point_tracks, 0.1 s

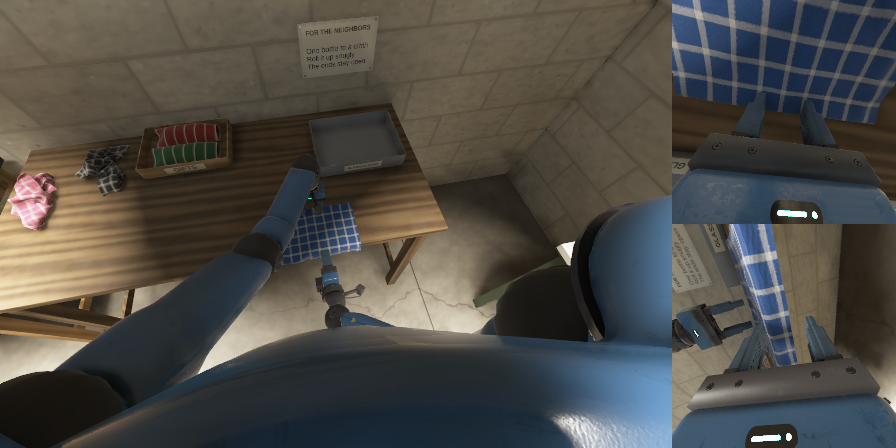R -34 124 898, -18 -62 76, 7 77 64, 57. L -86 -52 942, 0 48 88, -98 17 -9, 50. Base. Camera 836, 0 -48 -88
0: (331.0, 287.8, 0.806)
1: (324.0, 251.4, 0.873)
2: (326.1, 266.8, 0.922)
10: (307.9, 188.5, 0.836)
11: (301.2, 210.1, 0.938)
12: (320.5, 206.9, 0.945)
base: (0.000, 0.000, 0.000)

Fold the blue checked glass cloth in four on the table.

0: (330.0, 282.9, 0.814)
1: (323.2, 247.2, 0.881)
2: (325.4, 262.7, 0.930)
10: (307.9, 188.4, 0.837)
11: (301.2, 210.1, 0.938)
12: (320.5, 206.9, 0.945)
